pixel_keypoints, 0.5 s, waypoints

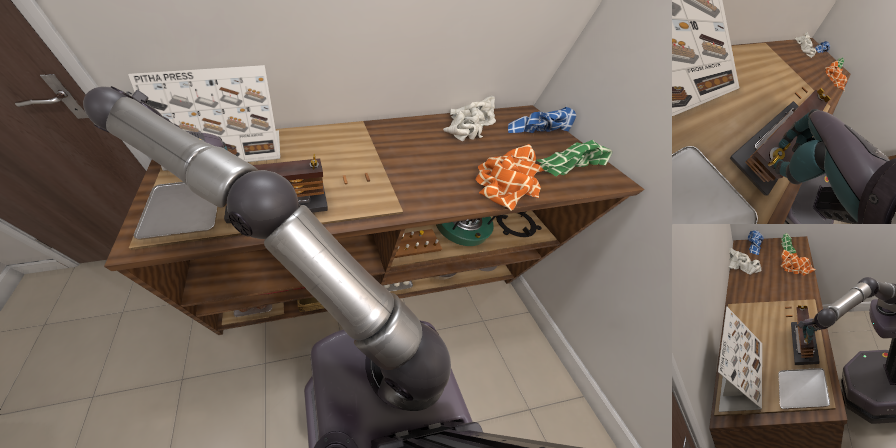R -314 -148 650, -5 52 85, 89 -37 27, 9, tips 12 29 124, 16 62 125, 7 43 73, -10 41 65, -21 39 58. Base. Camera 599, 0 -61 -80

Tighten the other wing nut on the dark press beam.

R361379471376419501390416495t504501500i499501500m500500500r500500500l500500500 B500500500
